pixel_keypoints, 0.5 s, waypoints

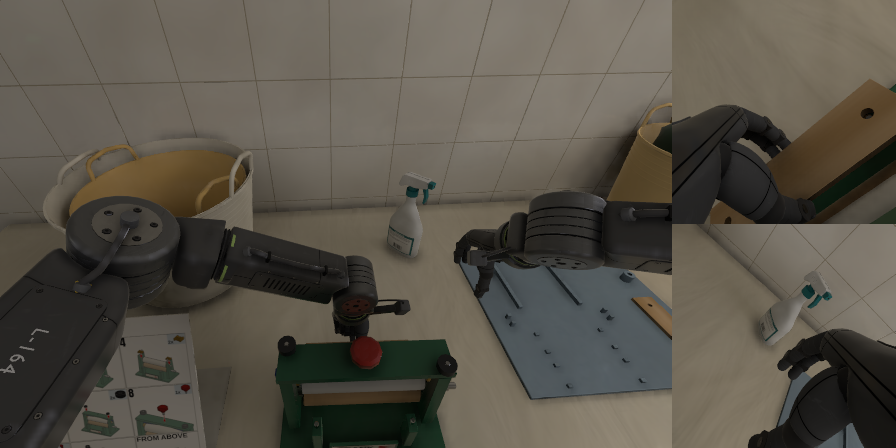R 225 84 502, 0 78 63, -2 -63 78, 62, tips 12 2 104, 20 76 106, 5 76 105, -8 34 56, -18 33 50. L 43 244 585, 4 98 20, 4 20 -98, 47, tips 13 -10 105, 20 -70 106, 5 -70 105, -8 -36 47, -18 -35 43. Base. Camera 664, 0 -77 -63

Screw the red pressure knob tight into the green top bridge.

R656489500643604496622545504t500500500i500500500m500501500r500500499l500500500 L519599500523702494519668505t500504500i501497500m500497500r500501500l500500500 B500500500
